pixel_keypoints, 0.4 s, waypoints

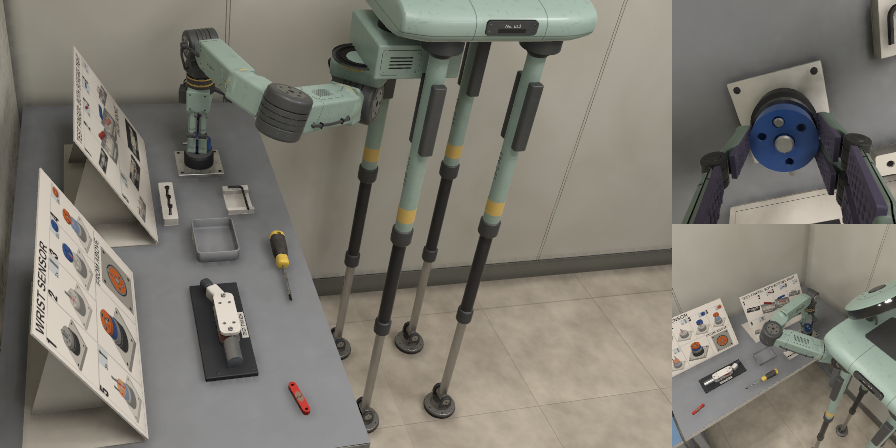R -330 -205 1916, -12 80 59, 1 59 -80, 56. Base. Camera 1075, 11 -80 -59

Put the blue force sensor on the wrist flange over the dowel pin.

R364308501365363499361384503 B500500500
